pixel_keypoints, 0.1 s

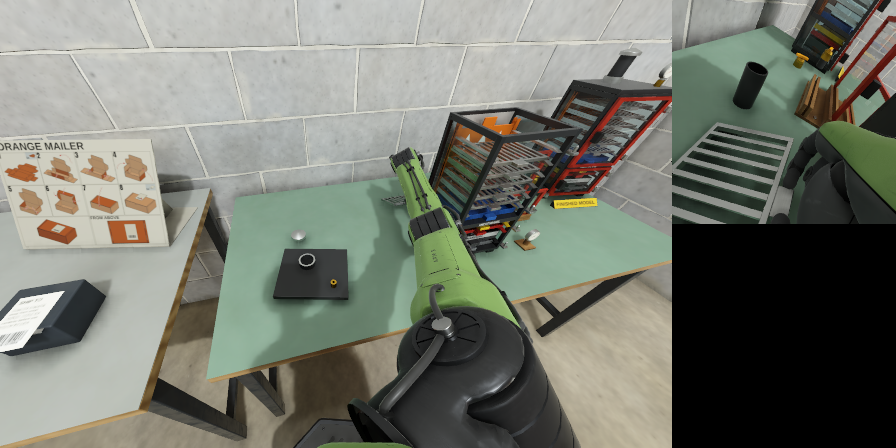R 304 -79 846, -2 69 72, 98 -14 16, 14, tips 17 26 107, 20 66 108, 7 44 64, -10 38 58. Base. Head -42 42. Camera 1275, 0 -75 -67

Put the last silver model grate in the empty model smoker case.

R590415482577455492581455490t502516492i501483491m500500500r500500500 B500500500
